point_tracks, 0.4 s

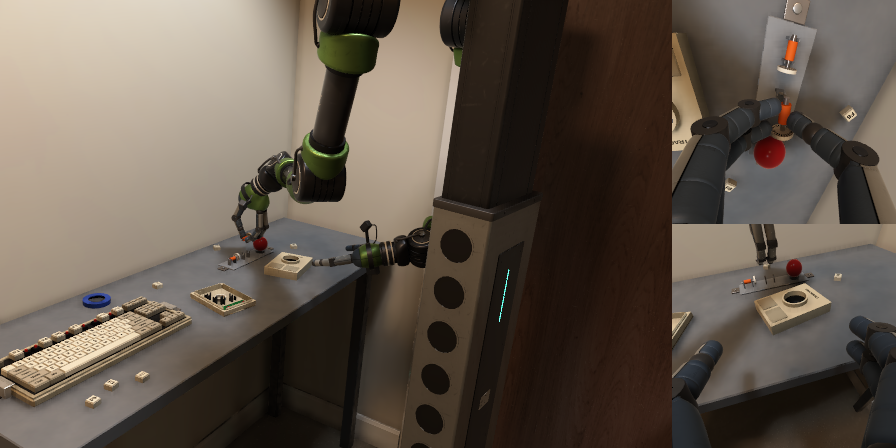R -2 86 1467, -73 8 68, 66 -16 73, 111, tips 0 -65 145, 12 64 147, -12 64 147. L -254 31 1624, -24 90 36, -90 -35 27, 8, tips 0 11 145, 12 -11 147, -12 -17 147. Base. Camera 1417, 8 -95 -30
0: (370.5, 254.6, 1.385)
1: (316.8, 262.0, 1.419)
2: (350.7, 251.4, 1.515)
3: (0.000, -0.065, 0.145)
4: (0.012, 0.064, 0.147)
5: (-0.012, 0.064, 0.147)
10: (253.6, 195.2, 1.581)
11: (241.5, 232.3, 1.628)
12: (249.9, 235.7, 1.620)
13: (0.000, 0.011, 0.145)
14: (0.012, -0.011, 0.147)
15: (-0.012, -0.017, 0.147)
base: (0.000, 0.000, 0.000)

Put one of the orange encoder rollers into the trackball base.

0: (370.5, 254.6, 1.385)
1: (316.8, 262.0, 1.418)
2: (350.7, 251.4, 1.515)
10: (243.4, 196.4, 1.477)
11: (230.6, 238.4, 1.508)
12: (238.1, 239.9, 1.512)
13: (0.000, 0.002, 0.141)
14: (0.012, -0.004, 0.144)
15: (-0.012, -0.010, 0.144)
